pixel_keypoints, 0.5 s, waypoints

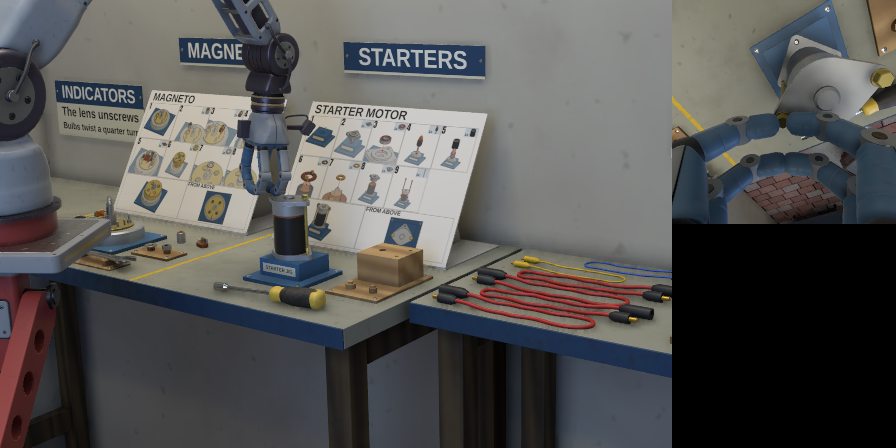R -129 -51 1997, -6 98 20, 43 20 -88, 4, tips 18 -11 130, 18 10 131, -18 6 129, -18 -6 130. Base. Camera 573, -4 -97 -24

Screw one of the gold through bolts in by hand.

R430355503432451507425454510t500510494i500482489m500486491r500513491 B500500500
